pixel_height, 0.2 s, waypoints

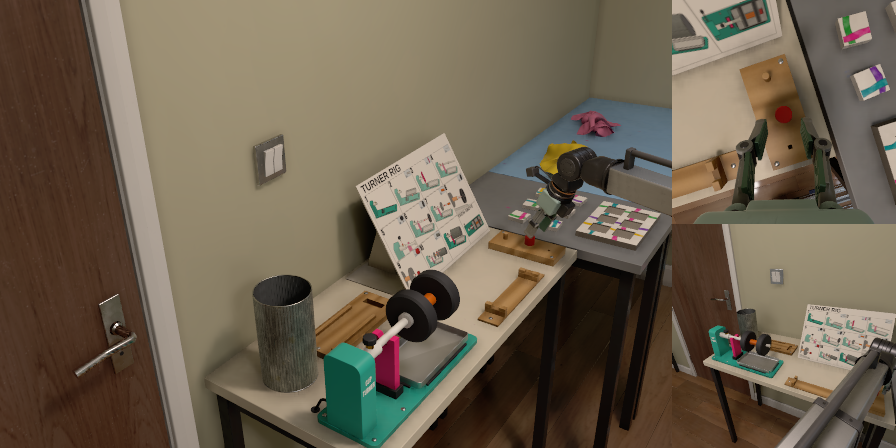R 479 842 1601, -25 91 34, 81 0 59, 43. Camera 915, -2 45 89, 100 5 0

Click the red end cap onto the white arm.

R533232055500501500500
